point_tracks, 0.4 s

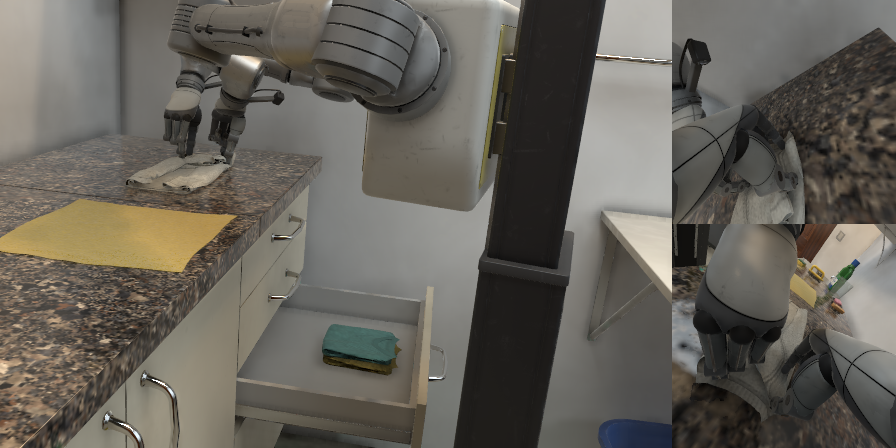R -346 -165 1554, -8 96 28, -14 26 -95, 24, tips 14 23 134, 16 78 136, 7 47 80, -10 43 71. L -253 -154 1547, -21 95 23, 32 29 -90, 24, tips 14 -23 134, 16 -79 135, 7 -47 80, -11 -43 71. Base. Camera 742, 8 -96 -28
0: (185.8, 99.1, 1.521)
1: (188.2, 150.0, 1.575)
2: (181.5, 153.1, 1.533)
3: (0.014, 0.023, 0.134)
4: (0.016, 0.078, 0.136)
5: (0.007, 0.047, 0.080)
6: (-0.010, 0.043, 0.071)
10: (233.9, 104.1, 1.519)
11: (226.5, 157.8, 1.527)
12: (223.3, 154.0, 1.567)
13: (0.014, -0.023, 0.134)
14: (0.016, -0.079, 0.135)
15: (0.007, -0.047, 0.080)
16: (-0.011, -0.043, 0.071)
base: (0.000, 0.000, 0.000)

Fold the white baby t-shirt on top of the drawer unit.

0: (184.6, 101.0, 1.517)
1: (186.4, 152.3, 1.567)
2: (181.4, 154.8, 1.535)
3: (0.016, 0.030, 0.134)
4: (0.016, 0.069, 0.136)
5: (0.006, 0.047, 0.081)
10: (233.0, 105.6, 1.515)
11: (225.2, 159.0, 1.528)
12: (222.7, 155.9, 1.559)
13: (0.015, -0.029, 0.134)
14: (0.016, -0.071, 0.135)
15: (0.006, -0.047, 0.081)
